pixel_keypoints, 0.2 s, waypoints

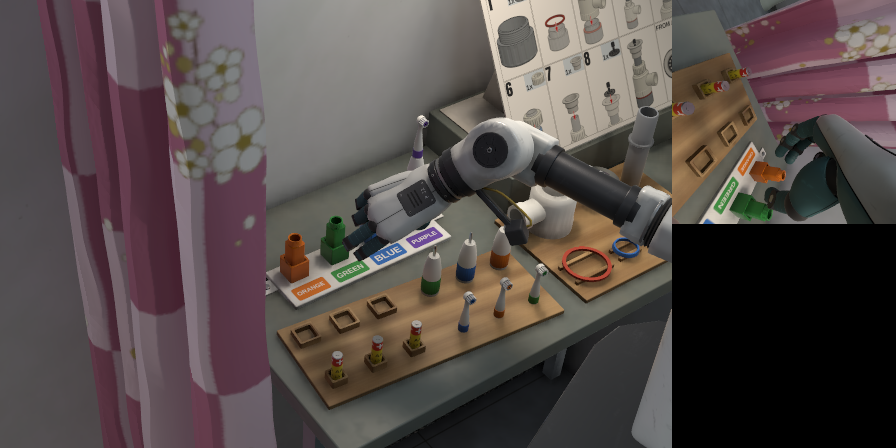R 51 20 1493, -37 30 88, -79 39 -47, 36, tips 15 22 125, 24 72 125, 6 73 125, -10 41 65, -21 40 59. Base. Camera 1930, 4 -75 -66

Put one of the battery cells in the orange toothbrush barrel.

R575483496553512497519540495t500499500i500500500m500501500r500499501l501500501 B500500500
